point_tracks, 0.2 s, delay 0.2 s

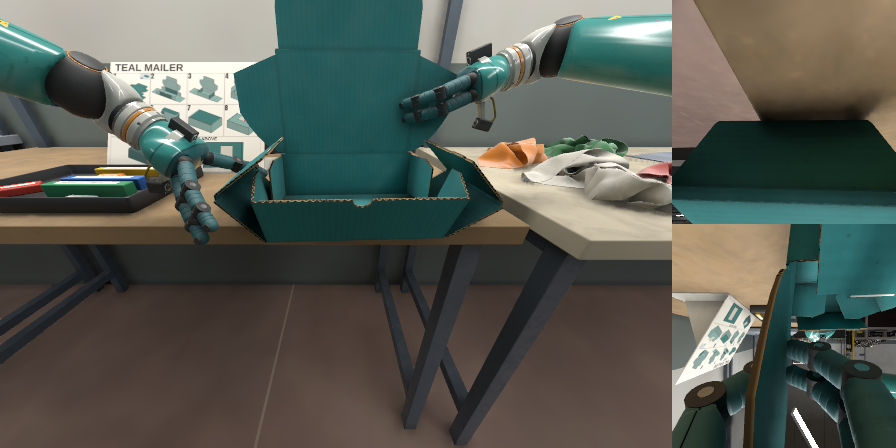R 126 -198 386, -93 31 18, 1 52 -85, 0, tips 0 -7 145, 12 8 146, -12 6 146. L -137 -38 350, 76 57 30, 6 -52 85, 126, tips 0 102 125, 12 -102 129, -12 -101 129. Base. Head 0 28. Camera 963, 0 -88 -47
0: (481.0, 78.8, 0.365)
1: (406.4, 108.0, 0.395)
2: (409.8, 108.9, 0.378)
3: (0.000, -0.007, 0.145)
4: (0.012, 0.008, 0.146)
5: (-0.012, 0.006, 0.146)
10: (172.1, 147.2, 0.315)
11: (262.9, 181.9, 0.413)
12: (224.9, 223.1, 0.288)
13: (0.000, 0.102, 0.125)
14: (0.012, -0.102, 0.129)
15: (-0.012, -0.101, 0.129)
base: (0.000, 0.000, 0.000)
head: (0.000, 0.490)

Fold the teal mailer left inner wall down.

0: (480.9, 79.3, 0.365)
1: (406.3, 108.2, 0.395)
2: (409.7, 109.2, 0.378)
3: (0.000, 0.017, 0.130)
4: (0.012, -0.014, 0.135)
5: (-0.012, -0.010, 0.138)
10: (200.2, 155.8, 0.320)
11: (283.8, 187.9, 0.416)
12: (253.5, 231.9, 0.293)
14: (0.012, -0.103, 0.129)
15: (-0.012, -0.102, 0.129)
